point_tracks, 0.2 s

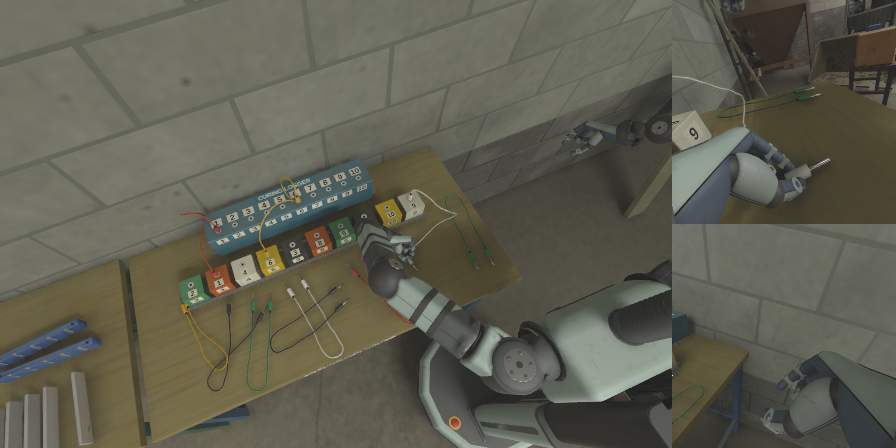R 674 -222 1016, -51 52 69, -24 -85 47, 15, tips 13 20 104, 12 59 106, 6 36 62, -8 34 55. L 241 110 1171, 38 79 47, -84 51 -19, 3, tips 14 -26 104, 14 -47 105, 5 -36 59, -8 -34 53. Base. Camera 1915, -6 -46 -89
0: (612.8, 115.5, 0.933)
1: (572.4, 150.4, 1.008)
2: (565.7, 141.2, 1.024)
3: (0.013, 0.020, 0.104)
4: (0.012, 0.059, 0.106)
5: (0.006, 0.036, 0.062)
6: (-0.008, 0.034, 0.055)
10: (397.0, 227.6, 1.114)
11: (405.0, 257.9, 1.169)
12: (410.4, 254.3, 1.173)
13: (0.014, -0.026, 0.104)
14: (0.014, -0.047, 0.105)
15: (0.005, -0.036, 0.059)
16: (-0.008, -0.034, 0.053)
base: (0.000, 0.000, 0.000)

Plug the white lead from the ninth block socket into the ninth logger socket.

0: (612.7, 115.4, 0.934)
1: (572.3, 150.3, 1.008)
2: (565.7, 141.2, 1.025)
3: (0.013, 0.019, 0.105)
4: (0.012, 0.059, 0.105)
10: (397.1, 227.4, 1.113)
11: (405.4, 257.5, 1.168)
12: (410.2, 254.3, 1.172)
13: (0.014, -0.043, 0.099)
14: (0.016, -0.032, 0.099)
15: (0.005, -0.036, 0.057)
16: (-0.008, -0.034, 0.051)
